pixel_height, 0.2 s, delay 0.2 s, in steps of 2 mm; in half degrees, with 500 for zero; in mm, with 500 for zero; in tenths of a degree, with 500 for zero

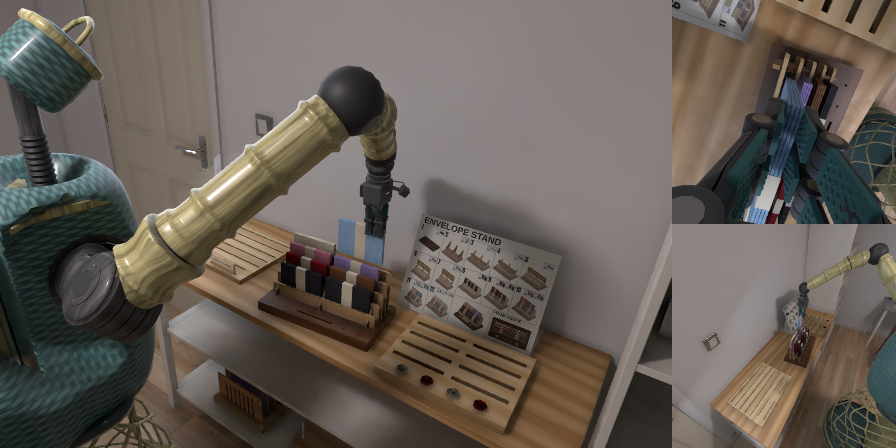R 132 660 1269, 1 100 0, -49 1 -87, 12. Base. Camera 1744, 1 45 89, 100 -3 0

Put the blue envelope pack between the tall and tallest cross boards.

R374236529500500500488 B500500500
